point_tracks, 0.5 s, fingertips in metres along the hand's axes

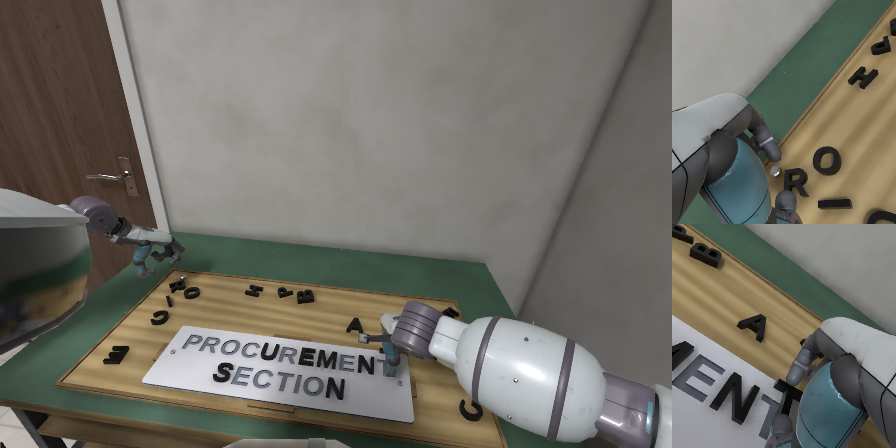R 130 335 766, -5 88 47, 8 -46 88, 23, tips 25 28 133, 25 88 136, 9 55 79. L -531 139 931, -5 89 45, -54 36 -76, 23, tips 24 -28 134, 25 -88 135, 9 -54 93. Base. Camera 689, 5 -89 -46
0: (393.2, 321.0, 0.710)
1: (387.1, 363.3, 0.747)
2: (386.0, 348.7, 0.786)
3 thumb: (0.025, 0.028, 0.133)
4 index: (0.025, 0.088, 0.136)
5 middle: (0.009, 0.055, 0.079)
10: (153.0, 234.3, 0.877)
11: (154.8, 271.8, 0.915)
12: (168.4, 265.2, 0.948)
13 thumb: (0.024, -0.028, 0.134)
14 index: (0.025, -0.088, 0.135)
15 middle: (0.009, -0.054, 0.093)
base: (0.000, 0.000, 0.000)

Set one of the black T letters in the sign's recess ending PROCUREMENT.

0: (390.6, 328.0, 0.711)
1: (384.4, 367.8, 0.753)
2: (384.0, 358.3, 0.778)
3 thumb: (0.025, 0.034, 0.131)
4 index: (0.026, 0.082, 0.134)
10: (153.2, 234.3, 0.877)
11: (154.9, 271.8, 0.915)
12: (168.5, 265.2, 0.948)
13 thumb: (0.024, -0.027, 0.134)
15 middle: (0.009, -0.055, 0.092)
